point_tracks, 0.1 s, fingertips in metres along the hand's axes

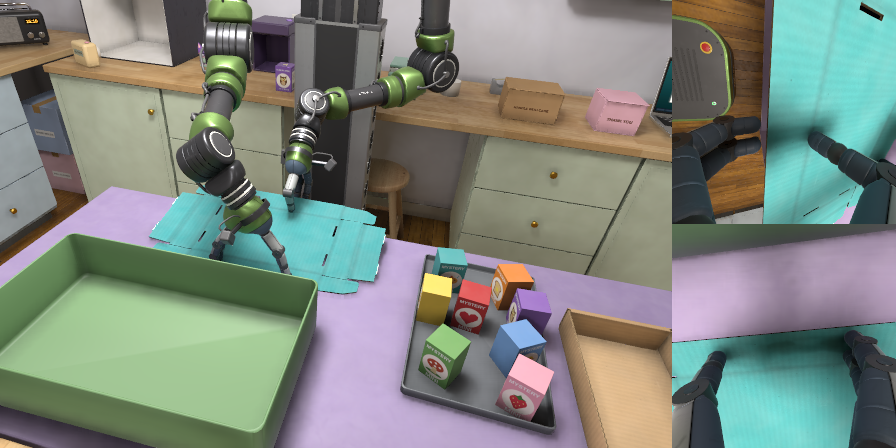R -169 80 859, -7 83 56, -97 -18 16, 126, tips 0 -74 146, 12 73 147, -12 73 146. L -96 -38 1024, -11 94 33, -20 30 -93, 45, tips 0 32 130, 12 -30 130, -12 -30 130. Base. Camera 577, 6 -82 -57
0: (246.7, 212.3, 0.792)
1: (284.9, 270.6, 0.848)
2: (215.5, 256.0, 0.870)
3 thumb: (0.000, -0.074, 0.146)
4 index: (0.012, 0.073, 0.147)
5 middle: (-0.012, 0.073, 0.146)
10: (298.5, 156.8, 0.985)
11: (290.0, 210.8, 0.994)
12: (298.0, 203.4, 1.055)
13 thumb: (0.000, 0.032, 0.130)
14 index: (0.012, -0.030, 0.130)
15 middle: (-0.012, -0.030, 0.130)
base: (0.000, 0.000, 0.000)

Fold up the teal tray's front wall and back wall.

0: (246.5, 212.2, 0.797)
1: (282.6, 269.0, 0.854)
2: (218.6, 256.1, 0.876)
3 thumb: (0.000, -0.070, 0.147)
4 index: (0.012, 0.068, 0.149)
5 middle: (-0.012, 0.064, 0.150)
10: (310.7, 164.7, 0.981)
11: (301.2, 218.9, 0.982)
12: (308.5, 212.6, 1.045)
13 thumb: (0.000, 0.033, 0.130)
14 index: (0.012, -0.031, 0.130)
15 middle: (-0.012, -0.031, 0.130)
